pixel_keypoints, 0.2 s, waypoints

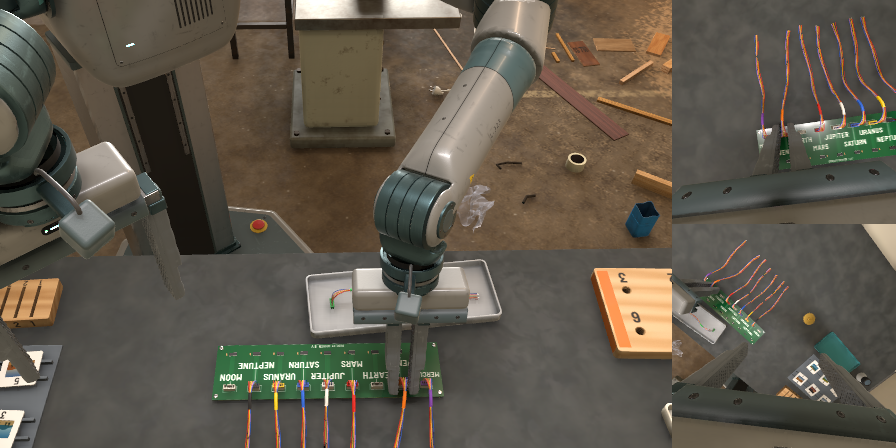R -208 87 572, 1 66 76, -80 46 -39, 128. L 85 200 817, 1 83 55, -100 2 0, 14. Camera 781, -1 -66 -75

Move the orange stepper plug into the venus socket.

R222516499 L569632509554737508576736508
